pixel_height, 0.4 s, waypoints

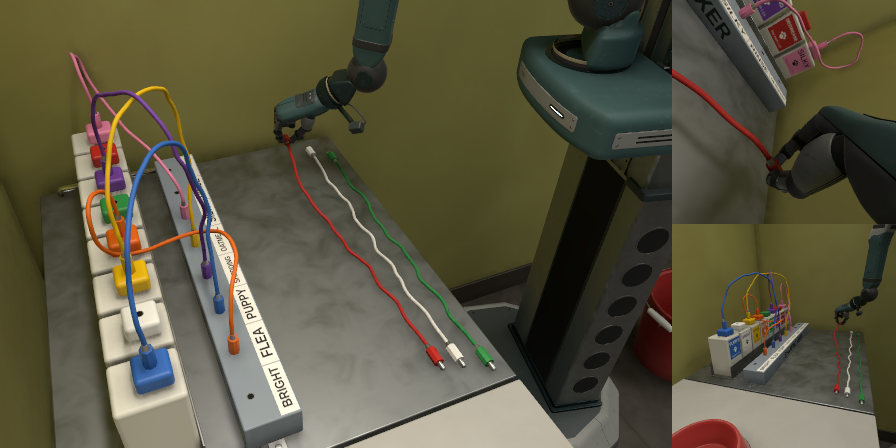R -96 651 1074, -24 91 35, -97 -20 -15, 3, tips 14 34 124, 16 59 126, 7 45 63. Base. Camera 726, 1 64 77, 100 -1 0

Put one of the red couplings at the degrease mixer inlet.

R269138091459527517498t502513496i502487496m500500500 B500500500
